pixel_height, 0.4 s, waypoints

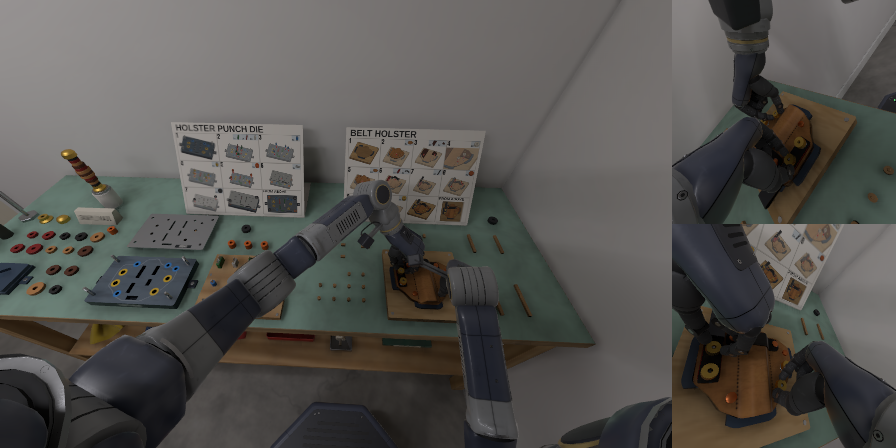R 277 594 306, -1 100 -1, 55 1 84, 4, tips 16 35 124, 16 63 125, 7 45 63, -11 43 55, -22 41 51. L 177 590 366, 0 100 0, -90 0 44, 4, tips 14 -35 124, 15 -64 125, 7 -45 63, -10 -43 56, -22 -42 51. Base. Head 3 48. Camera 641, 0 75 67, 100 0 0

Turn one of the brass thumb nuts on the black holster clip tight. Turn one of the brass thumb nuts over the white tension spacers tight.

R443288046501413500503t499500500i499503500m500499507r501499506l501498506 L400268050501416501502t501502500i500500501m500501507r500501506l500502505 B500500500 E501500
